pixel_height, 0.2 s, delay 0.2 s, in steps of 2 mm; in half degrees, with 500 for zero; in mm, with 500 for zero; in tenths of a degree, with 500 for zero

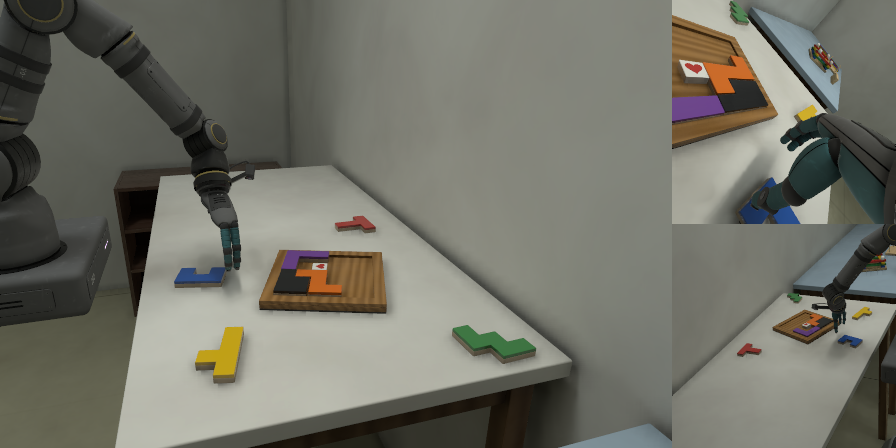R -187 352 778, 1 100 0, 34 0 -94, 64, tips 13 1 104, 18 77 105, 3 78 105. Base. Camera 1188, 0 35 94, 100 0 0

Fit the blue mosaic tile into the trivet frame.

R211256414499534502500t500500500i500500500m500500500 B500500500
